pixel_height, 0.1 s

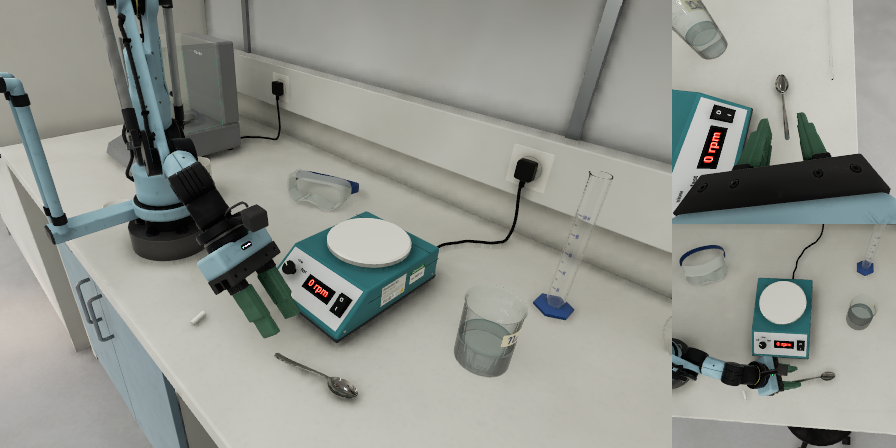R -65 421 458, 55 76 -36, -50 -4 -86, 37. Camera 499, 2 51 86, 100 -3 0

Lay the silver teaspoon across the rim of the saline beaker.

R279319075504505497500
